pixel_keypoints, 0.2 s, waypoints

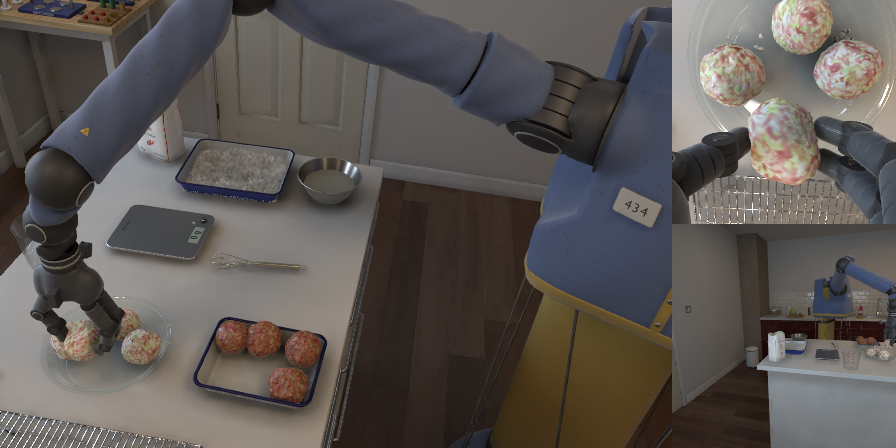R -452 200 1100, -7 78 62, 99 15 -8, 50, tips 0 -37 176, 15 34 178, -15 36 178. Base. Camera 1890, 6 -78 -62

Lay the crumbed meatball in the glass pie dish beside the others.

R236596502235663502264671503t500504500i500497500m500495500 B500500500
